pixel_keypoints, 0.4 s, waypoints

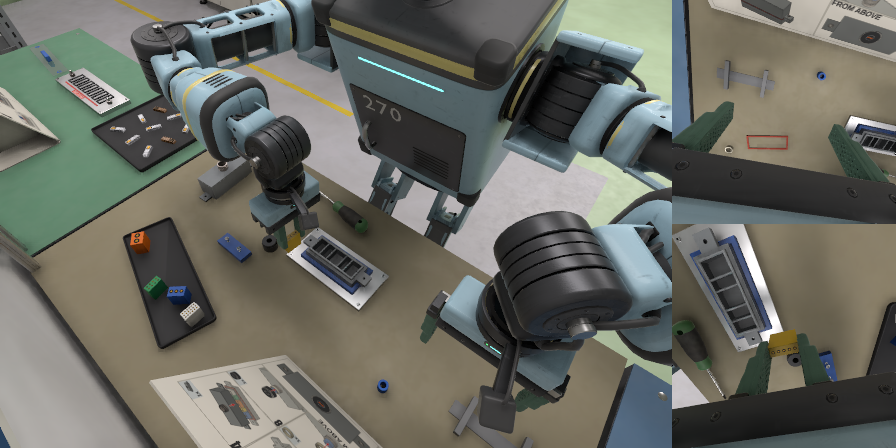R -84 22 671, -1 62 78, -72 54 -44, 31. L 162 166 426, 1 62 78, -76 -50 41, 110. Base. Camera 1504, -1 -62 -78

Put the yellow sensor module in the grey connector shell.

R504466515507524503500533522 L672646500 B500500500
